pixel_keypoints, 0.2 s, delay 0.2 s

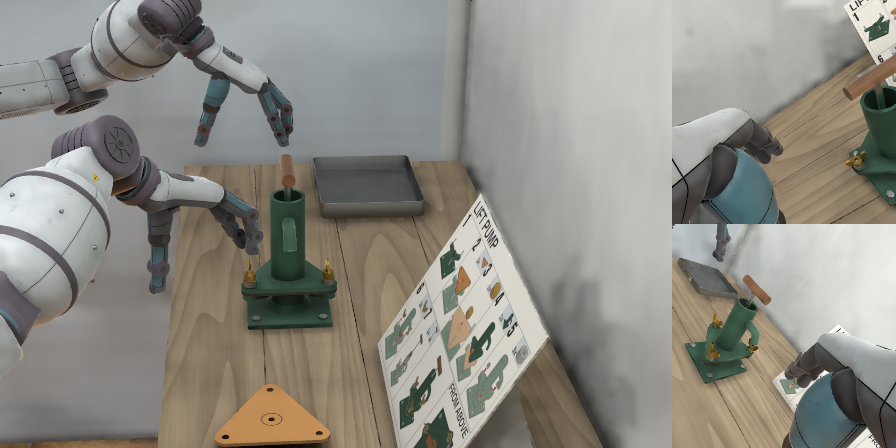R -187 50 1565, 14 86 50, 80 -39 46, 119, tips 21 -14 152, 30 130 154, 6 130 154. L -164 -153 1962, -1 90 43, -100 3 -8, 119, tips 22 14 152, 30 -130 154, 6 -130 154. Base. Camera 944, 1 -90 -43

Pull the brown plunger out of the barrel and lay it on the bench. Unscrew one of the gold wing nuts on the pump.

R345445500311586498398535500t500500500i500500500m500500500 L404270500 B500500500
